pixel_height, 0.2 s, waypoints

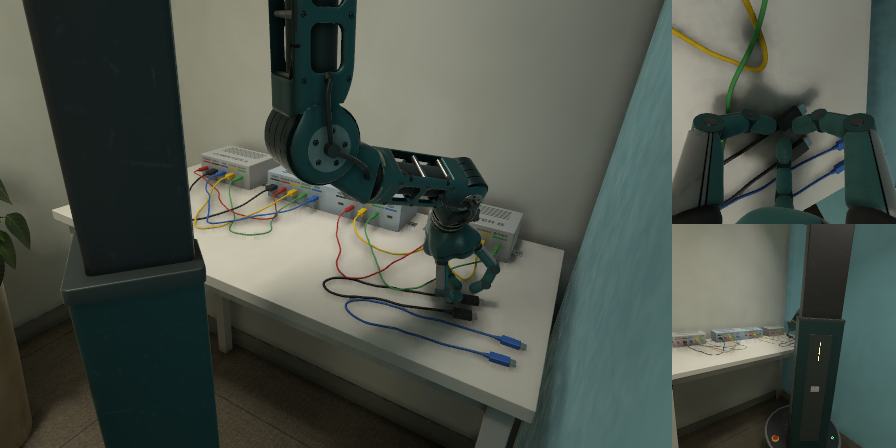R 259 438 653, 35 93 -8, 28 -18 -94, 22, tips 0 -19 136, 17 10 136, -17 10 136. Base. Camera 454, 2 43 90, 100 -5 0

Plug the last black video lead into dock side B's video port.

R462299004500500500499t500501500i499499500m501500500 B500500500
